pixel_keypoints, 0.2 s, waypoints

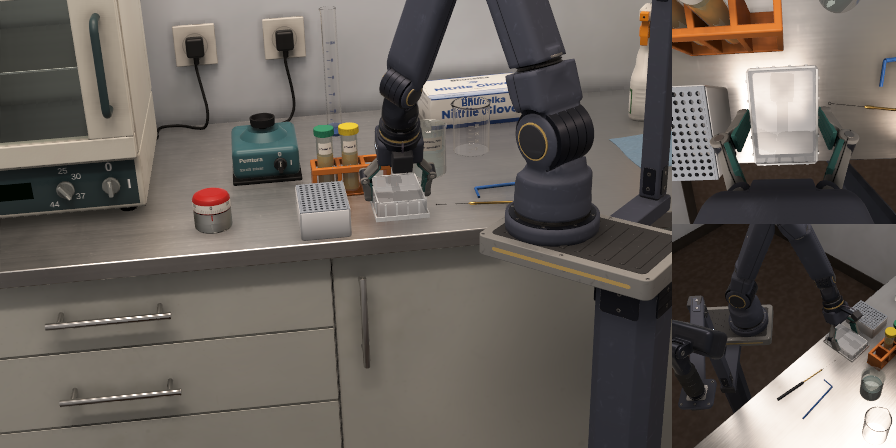R 100 -54 1799, 2 66 75, 99 -9 6, 82. Camera 749, -6 -91 -42

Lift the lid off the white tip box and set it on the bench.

R562383503531464503589456503
